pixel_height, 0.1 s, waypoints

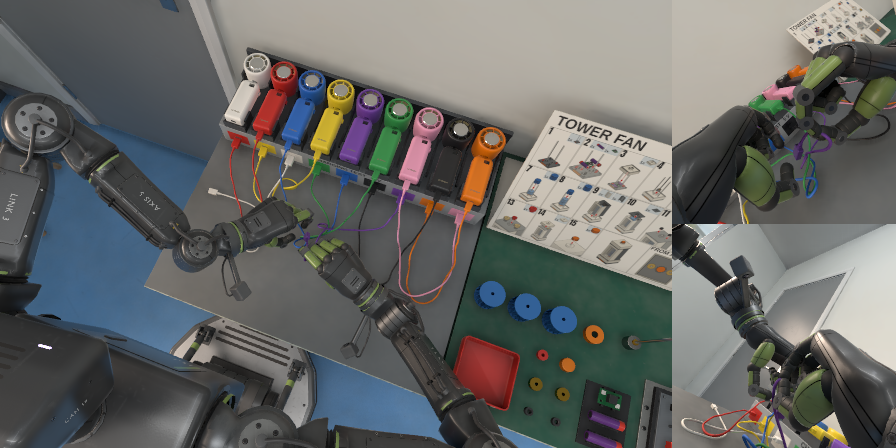R -59 816 219, -70 36 62, -31 -93 20, 0, tips 18 39 106, 20 50 107, 6 45 62, -10 43 56, -22 42 51. L -68 843 266, 43 89 16, -71 44 -55, 10, tips 17 -29 107, 18 -65 108, 6 -43 74, -10 -40 66, -22 -39 60. Base. Camera 951, 1 95 32, 100 -1 0

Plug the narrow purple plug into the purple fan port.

R302249134500500499500t501508496i501492495m500499501r500500500l500500500 L302232105501500500499t500500500m500500500r500500500l500500500 B500500500
